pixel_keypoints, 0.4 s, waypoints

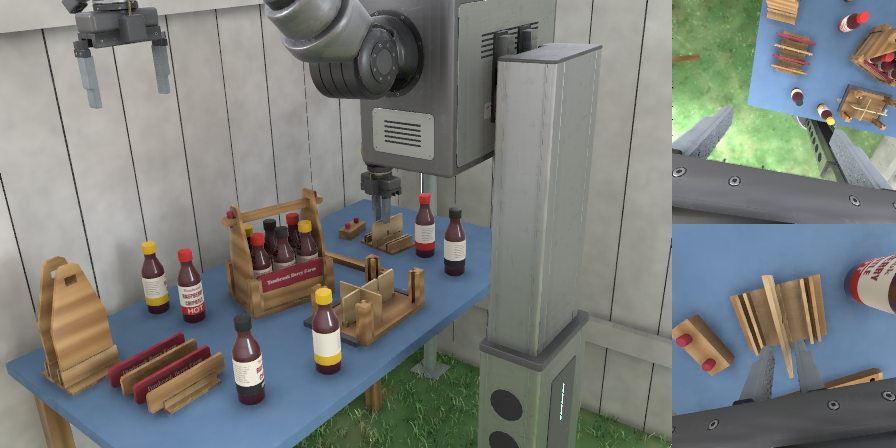R 125 -18 1788, 6 93 37, 64 25 -72, 24. L -314 -201 1001, 5 93 37, 65 -32 69, 110. Base. Camera 741, -5 -93 -37

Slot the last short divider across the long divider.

R543437504539497504550502504 L281180500 B500500500
